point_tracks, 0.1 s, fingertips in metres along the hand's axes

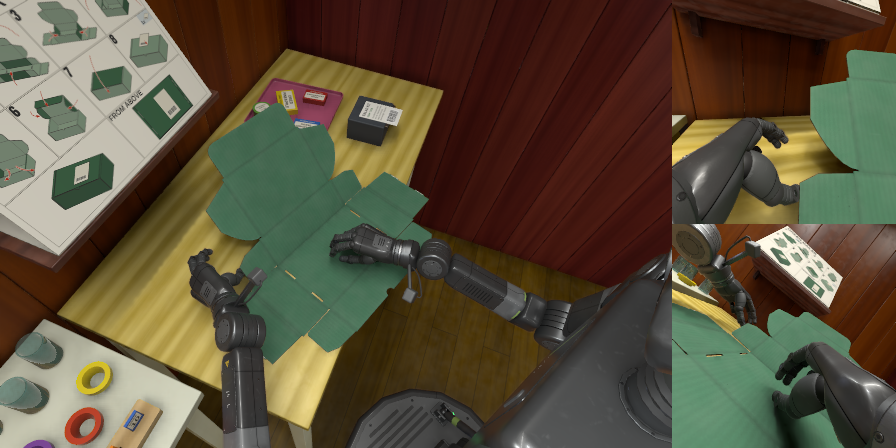R 8 73 965, -68 24 70, -67 -59 -44, 15, tips 15 32 124, 23 62 125, 6 62 125, -10 40 66, -21 39 60. L -253 90 908, 3 -23 97, 89 45 8, 64, tips 14 -8 124, 24 -87 126, 7 -87 125, -10 -40 66, -21 -39 60. Base. Camera 852, 4 -58 -81
0: (376.0, 243.1, 0.882)
1: (343.2, 257.7, 0.973)
2: (333.5, 249.5, 0.958)
3 thumb: (0.015, 0.032, 0.124)
4 index: (0.023, 0.062, 0.125)
5 middle: (0.006, 0.062, 0.125)
6 ring: (-0.010, 0.040, 0.066)
7 little: (-0.021, 0.039, 0.060)
10: (204.0, 283.4, 0.791)
11: (239.3, 271.4, 0.911)
12: (205.0, 254.8, 0.904)
13 thumb: (0.014, -0.008, 0.124)
14 index: (0.024, -0.087, 0.126)
15 middle: (0.007, -0.087, 0.125)
16 ring: (-0.010, -0.040, 0.066)
17 little: (-0.021, -0.039, 0.060)
base: (0.000, 0.000, 0.000)

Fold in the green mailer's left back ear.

0: (375.9, 245.5, 0.887)
1: (347.1, 262.7, 0.984)
2: (330.7, 249.3, 0.959)
3 thumb: (0.012, 0.009, 0.126)
10: (221.7, 284.1, 0.773)
11: (249.9, 269.6, 0.896)
12: (213.0, 255.1, 0.880)
13 thumb: (0.015, -0.007, 0.124)
14 index: (0.024, -0.087, 0.125)
16 ring: (-0.010, -0.040, 0.065)
